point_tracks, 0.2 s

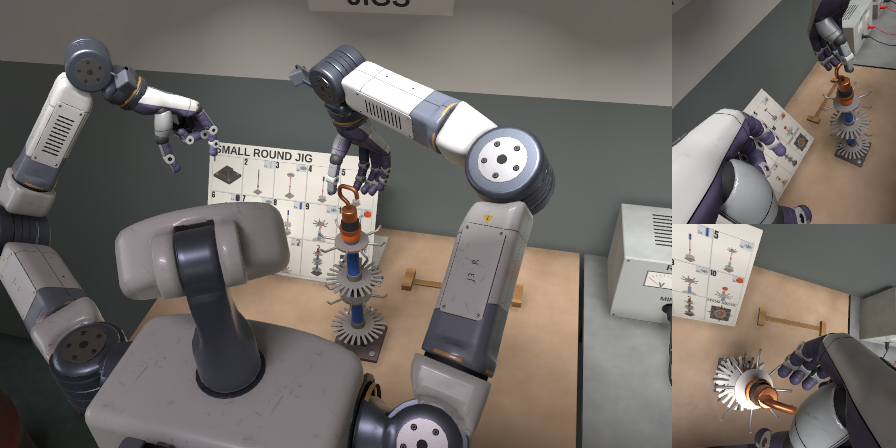R 20 -66 1150, -22 91 34, 66 -12 74, 56, tips 17 11 124, 21 82 125, 4 83 125, -13 84 122, -27 84 109. L -243 -115 1122, 22 87 44, -80 42 -42, 36, tips 15 -12 125, 15 -82 125, 7 -44 74, -10 -41 66, -21 -39 60. Base. Camera 1075, -8 -78 -63
0: (362.6, 118.8, 1.109)
1: (332.1, 186.9, 1.122)
2: (360.2, 183.5, 1.178)
3: (0.017, 0.011, 0.124)
4: (0.021, 0.082, 0.125)
5: (0.004, 0.083, 0.125)
6: (-0.013, 0.084, 0.122)
7: (-0.027, 0.084, 0.109)
10: (169.5, 88.2, 1.069)
11: (178.1, 161.9, 1.110)
12: (207.6, 149.4, 1.134)
13: (0.015, -0.012, 0.125)
14: (0.015, -0.082, 0.125)
15: (0.007, -0.044, 0.074)
16: (-0.010, -0.041, 0.066)
17: (-0.021, -0.039, 0.060)
base: (0.000, 0.000, 0.000)

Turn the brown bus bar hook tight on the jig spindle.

0: (360.6, 100.2, 1.087)
1: (334.9, 172.0, 1.094)
2: (359.1, 167.2, 1.156)
3: (0.016, 0.011, 0.124)
6: (-0.013, 0.083, 0.122)
10: (169.2, 88.1, 1.069)
11: (177.8, 161.9, 1.110)
12: (207.5, 149.4, 1.133)
14: (0.015, -0.082, 0.126)
